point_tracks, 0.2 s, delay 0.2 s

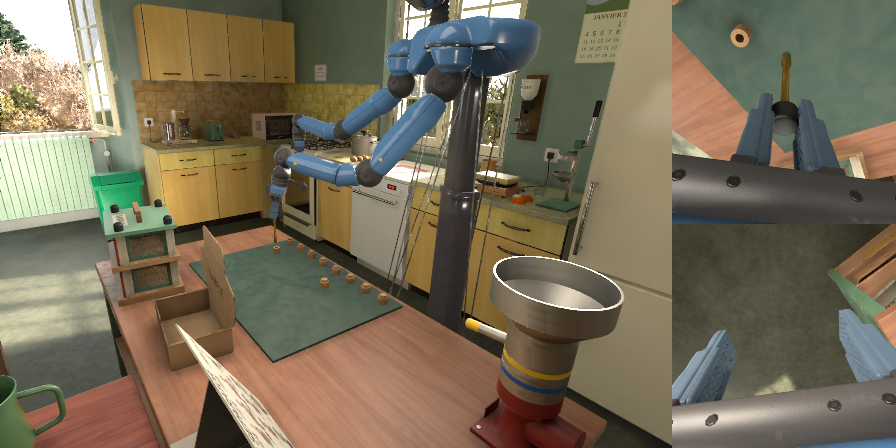R -197 -328 2101, -2 94 33, 14 33 -93, 94. L -237 -37 1488, -22 91 34, -6 34 -94, 22. Base. Camera 1453, 2 -94 -34
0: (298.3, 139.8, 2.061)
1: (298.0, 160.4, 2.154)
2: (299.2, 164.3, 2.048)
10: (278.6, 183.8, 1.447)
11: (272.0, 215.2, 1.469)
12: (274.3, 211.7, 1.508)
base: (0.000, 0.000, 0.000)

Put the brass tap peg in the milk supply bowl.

0: (298.3, 139.8, 2.061)
1: (298.0, 160.3, 2.154)
2: (299.2, 164.3, 2.048)
10: (278.9, 182.1, 1.348)
11: (272.8, 215.7, 1.370)
12: (273.7, 212.8, 1.401)
